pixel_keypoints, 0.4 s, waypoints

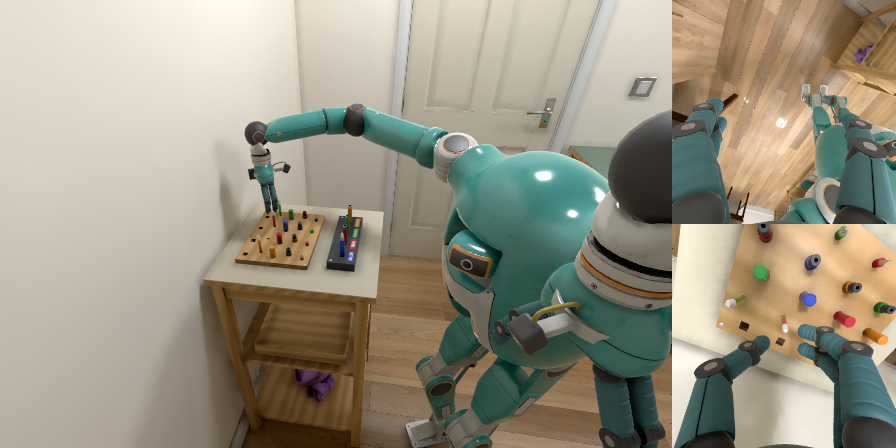R -215 -60 1132, 5 85 52, 35 47 -81, 30, tips 0 -24 145, 12 23 147, -12 23 146. L 206 163 333, 1 83 56, -26 -53 80, 126, tips 0 75 145, 12 -74 147, -12 -74 147. Base. Camera 1525, -1 -83 -55

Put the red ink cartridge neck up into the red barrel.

R428426508433473504436481511t500504500i500495500m500496500 L765622500 B500500500
